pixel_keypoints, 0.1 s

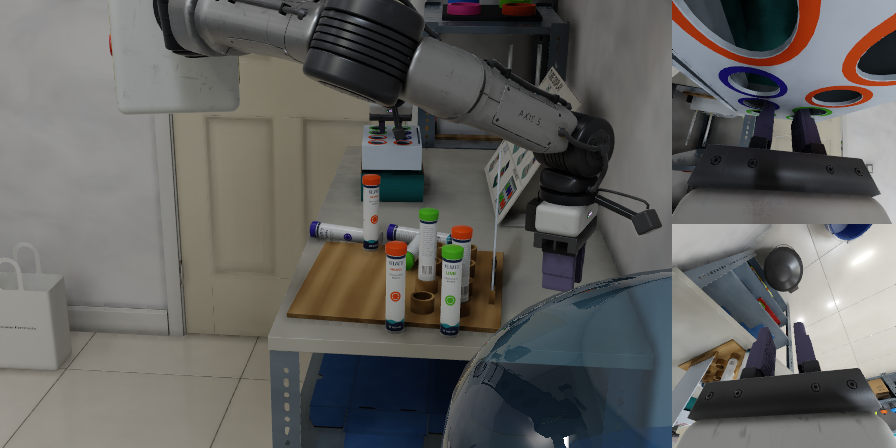R 285 65 1173, 1 94 34, -48 30 -82, 26. L 125 -223 2147, 3 56 83, -100 -2 5, 24. Base. Camera 1528, 0 -94 -34

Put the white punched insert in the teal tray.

L555301504546354504561354504
